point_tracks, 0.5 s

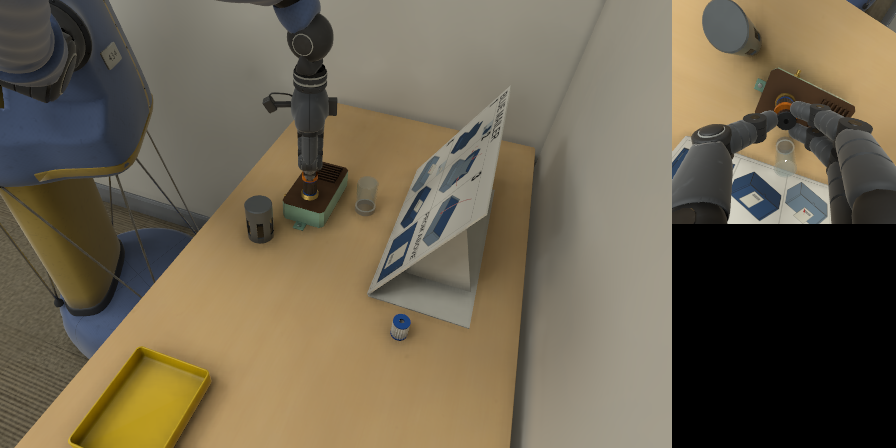R -53 -118 930, -4 72 69, -2 -69 72, 13, tips 0 -19 175, 15 17 177, -15 17 178. Base. Camera 686, 5 -72 -69
0: (309.2, 113.2, 0.847)
1: (308.9, 170.1, 0.918)
2: (309.2, 160.4, 0.942)
3: (0.000, -0.019, 0.175)
4: (0.015, 0.017, 0.177)
5: (-0.015, 0.017, 0.178)
base: (0.000, 0.000, 0.000)

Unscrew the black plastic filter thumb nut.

0: (310.8, 112.1, 0.848)
1: (314.1, 166.1, 0.926)
2: (306.4, 162.5, 0.934)
3: (0.000, 0.003, 0.166)
4: (0.015, 0.000, 0.171)
5: (-0.015, -0.001, 0.170)
